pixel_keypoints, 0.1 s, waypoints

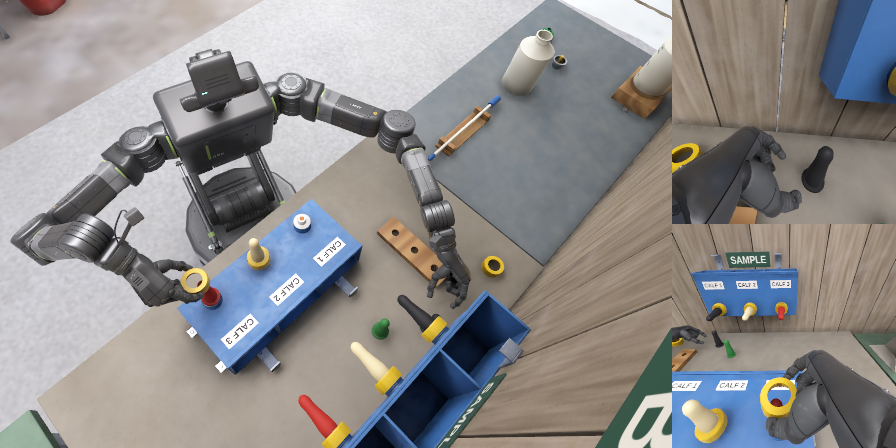R -306 126 926, 50 12 86, 46 80 -38, 35, tips 15 12 124, 15 79 125, 7 45 63, -10 43 56, -22 41 51. L 279 195 1129, -33 86 40, -89 -42 16, 31, tips 15 -15 125, 15 -78 125, 7 -44 74, -10 -40 66, -21 -39 60. Base. Camera 1150, 4 -45 -89

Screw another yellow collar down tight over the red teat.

R324599573365587562372609569t501518498i502482497m500500500r500499500l500500500 L625554499595602500615617499t500501500i500500500m500500500r500500500l501501499 B500500500
